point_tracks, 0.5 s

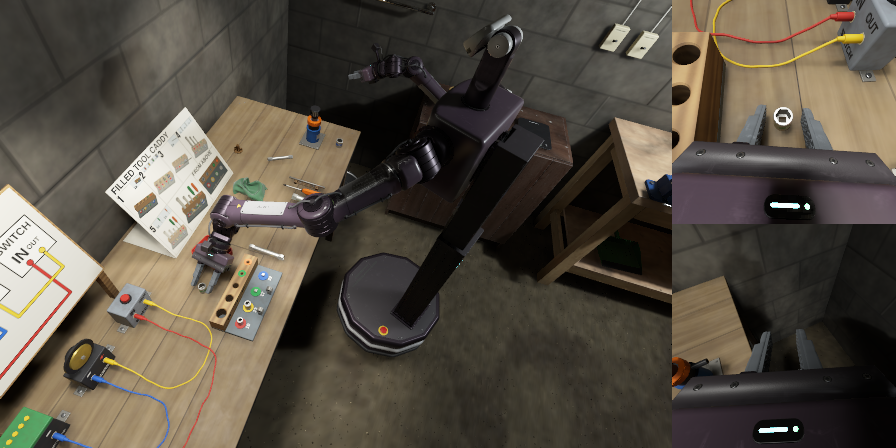R 78 -644 1604, -72 -12 69, 62 -58 54, 30. L -413 190 1142, -39 91 10, -90 -40 16, 44. Base. Camera 1100, 13 -60 -79
0: (375.0, 69.7, 1.521)
1: (349.7, 76.3, 1.590)
2: (356.5, 72.2, 1.617)
10: (215.2, 249.3, 1.130)
11: (192.5, 280.2, 1.147)
12: (209.9, 289.1, 1.137)
base: (0.000, 0.000, 0.000)

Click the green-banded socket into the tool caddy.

0: (375.0, 69.7, 1.522)
1: (349.7, 76.3, 1.591)
2: (356.5, 72.2, 1.618)
10: (215.5, 250.5, 1.135)
11: (198.1, 284.0, 1.148)
12: (204.6, 287.4, 1.144)
